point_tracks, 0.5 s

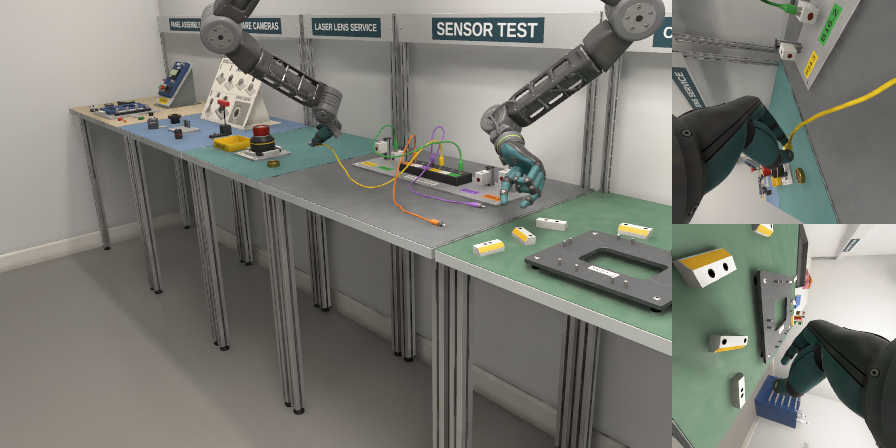R 376 -48 1383, -47 79 -39, 78 17 -60, 15, tips 15 26 124, 15 68 125, 7 43 74, -10 40 66. L -57 -248 1995, -54 52 66, -61 30 -73, 1, tips 15 -34 124, 16 -56 126, 6 -44 64, -10 -42 56. Base. Camera 539, -6 -94 -34
0: (533.8, 157.4, 1.429)
1: (505.9, 199.2, 1.393)
2: (521.7, 201.6, 1.372)
3: (0.015, 0.026, 0.124)
4: (0.015, 0.068, 0.125)
5: (0.007, 0.043, 0.074)
6: (-0.010, 0.040, 0.066)
10: (337.8, 116.8, 1.916)
11: (314.1, 142.2, 1.988)
12: (318.5, 140.7, 2.003)
13: (0.015, -0.034, 0.124)
14: (0.016, -0.056, 0.126)
15: (0.006, -0.044, 0.064)
16: (-0.010, -0.042, 0.056)
base: (0.000, 0.000, 0.000)

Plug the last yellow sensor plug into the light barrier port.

0: (534.0, 157.3, 1.429)
1: (506.2, 199.1, 1.393)
2: (522.0, 201.6, 1.372)
5: (0.007, 0.044, 0.074)
10: (345.6, 86.0, 1.951)
11: (333.1, 123.6, 1.998)
12: (335.8, 122.2, 2.015)
13: (0.017, -0.044, 0.121)
14: (0.018, -0.045, 0.122)
15: (0.006, -0.045, 0.062)
16: (-0.010, -0.043, 0.056)
